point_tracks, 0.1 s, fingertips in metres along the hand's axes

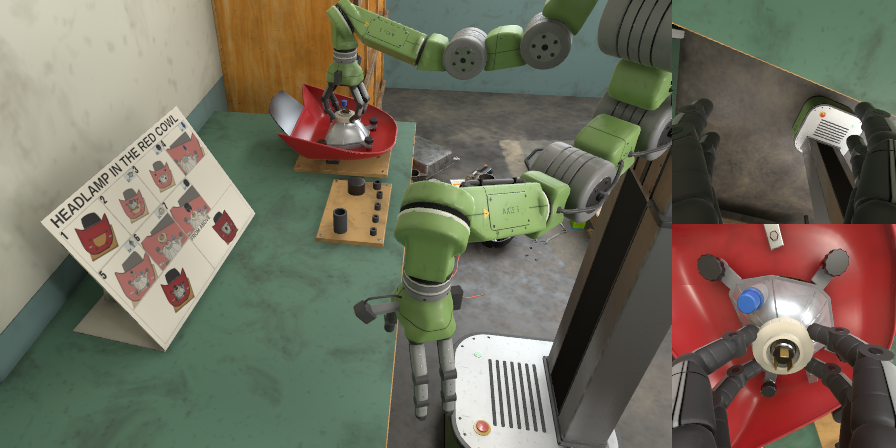R 25 -299 1421, 2 79 61, 91 24 -34, 43, tips 19 -30 146, 18 29 146, -18 28 146, -18 -29 146. L 113 194 734, 2 79 61, -20 -60 78, 126, tips 18 74 147, 18 -74 147, -18 -74 147, -18 74 147. Base. Camera 730, -2 -79 -61
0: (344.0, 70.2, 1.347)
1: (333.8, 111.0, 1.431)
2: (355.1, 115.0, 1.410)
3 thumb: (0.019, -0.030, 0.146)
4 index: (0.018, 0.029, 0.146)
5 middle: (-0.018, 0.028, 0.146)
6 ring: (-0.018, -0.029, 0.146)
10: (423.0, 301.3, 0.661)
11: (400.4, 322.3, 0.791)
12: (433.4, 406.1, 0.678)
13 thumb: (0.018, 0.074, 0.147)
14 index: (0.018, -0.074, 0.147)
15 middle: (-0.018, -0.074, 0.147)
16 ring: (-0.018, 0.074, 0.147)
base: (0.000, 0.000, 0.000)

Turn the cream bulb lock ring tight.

0: (344.3, 70.1, 1.347)
1: (335.0, 110.5, 1.433)
2: (354.5, 115.3, 1.408)
4 index: (0.018, 0.029, 0.147)
10: (423.3, 301.2, 0.661)
11: (400.6, 322.2, 0.791)
12: (433.6, 406.1, 0.678)
